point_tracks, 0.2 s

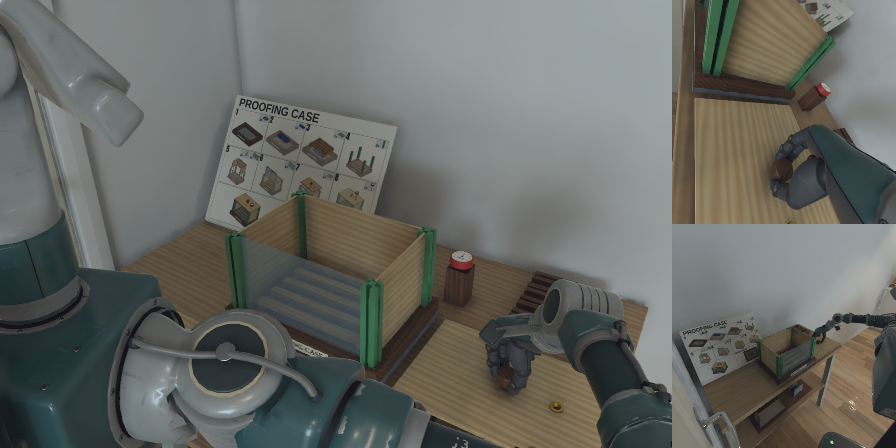R 255 228 870, 2 87 49, -21 -47 86, 24, tips 15 27 124, 24 66 126, 6 66 125, -10 41 62, -21 40 56. Base. Camera 662, -1 -87 -49
0: (517.4, 311.7, 0.811)
1: (513.3, 386.6, 0.851)
2: (499.7, 365.9, 0.888)
3: (0.015, 0.027, 0.124)
4: (0.024, 0.066, 0.126)
5: (0.006, 0.066, 0.125)
6: (-0.010, 0.041, 0.062)
7: (-0.021, 0.040, 0.056)
base: (0.000, 0.000, 0.000)

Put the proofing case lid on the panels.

0: (517.5, 311.7, 0.811)
1: (511.0, 383.0, 0.857)
2: (502.0, 369.2, 0.882)
3: (0.017, 0.048, 0.118)
4: (0.022, 0.054, 0.122)
5: (0.006, 0.056, 0.121)
6: (-0.010, 0.041, 0.059)
7: (-0.021, 0.040, 0.054)
